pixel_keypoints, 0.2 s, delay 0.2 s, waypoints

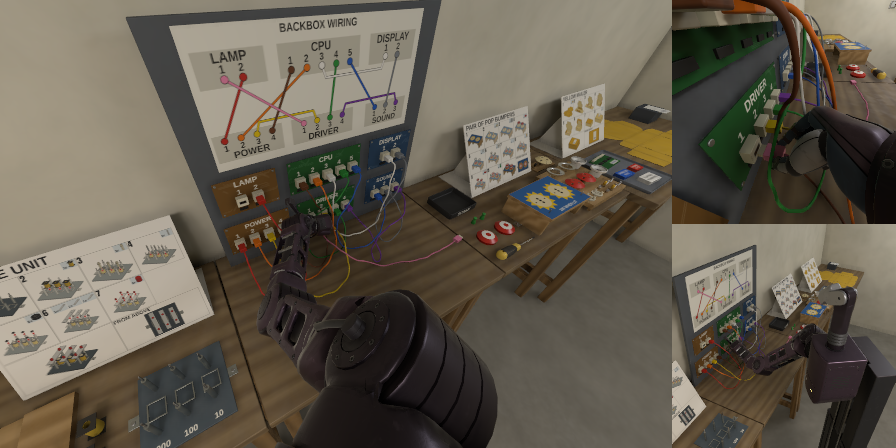R -66 -1 892, -30 13 95, 92 -22 32, 7, tips 11 26 106, 14 53 107, 6 37 53, -8 36 47, -19 35 43. Base. Head -65 43. Camera 1579, 0 -73 -68

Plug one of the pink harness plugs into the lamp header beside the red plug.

R491488506477497504482496502t503513497i501487496m500500500r500500500l500499501 B500500500 E502500
